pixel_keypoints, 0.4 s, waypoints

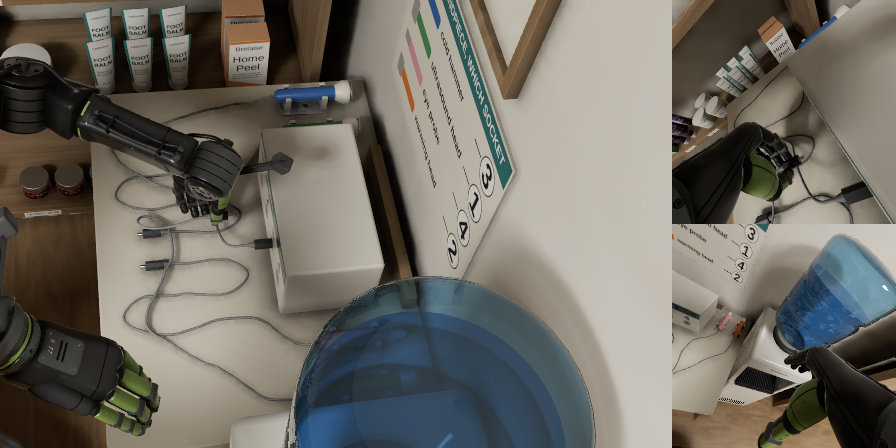R -254 172 960, -12 52 84, 99 14 6, 96, tips 15 -12 123, 21 106 124, 4 106 125, -13 107 122, -28 104 102. L -194 -14 1463, -6 69 72, 30 70 -65, 9, tips 15 -38 122, 22 -63 125, 5 -61 124, -12 -59 122, -28 -60 109. Base. Camera 1309, 12 -52 -84

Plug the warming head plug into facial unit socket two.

R245673500203734500313755500 L407398506409488508406475504t503484493i499513496m500504499r500501500l500500500 B500500500
